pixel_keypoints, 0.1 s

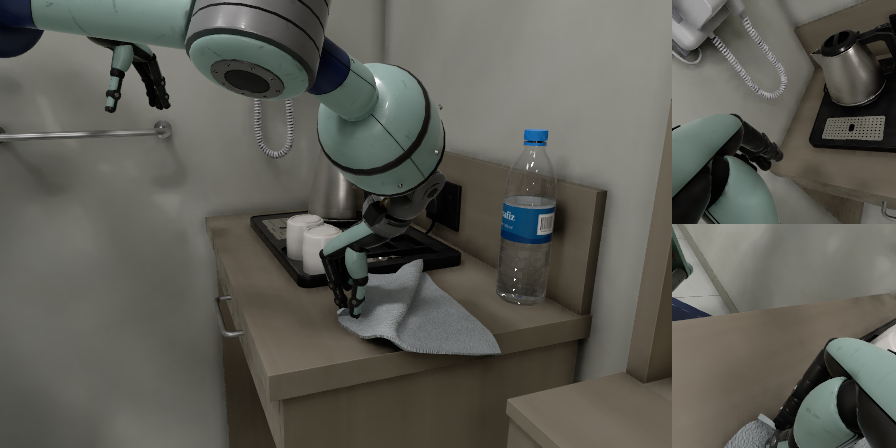R 17 118 748, 5 97 22, -77 -10 63, 0, tips 15 35 126, 16 54 126, 7 44 74, -10 40 66. L -338 -206 890, 0 96 27, -44 25 -86, 96, tips 15 12 123, 21 -106 124, 4 -106 125, -13 -107 122. Camera 1135, 0 -96 -27

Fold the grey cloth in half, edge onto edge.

R508498498517621498506617498t501513496i502490497m500500498r500500498 L295209500
